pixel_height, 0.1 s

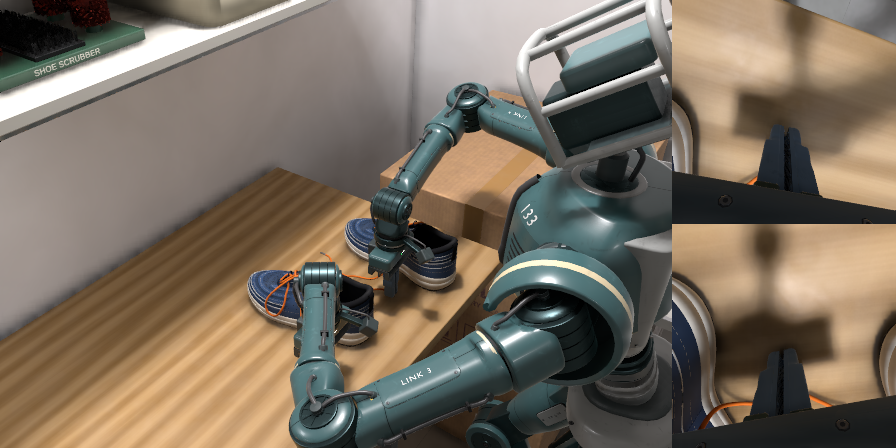R 88 896 1035, 1 100 1, -52 1 -86, 3. L -46 894 814, -1 100 -2, -54 -2 -84, 3. Base. Camera 919, -2 57 82, 100 3 0

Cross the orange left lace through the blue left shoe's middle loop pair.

R387294013500509500511 L326370014501491500511 B500500500
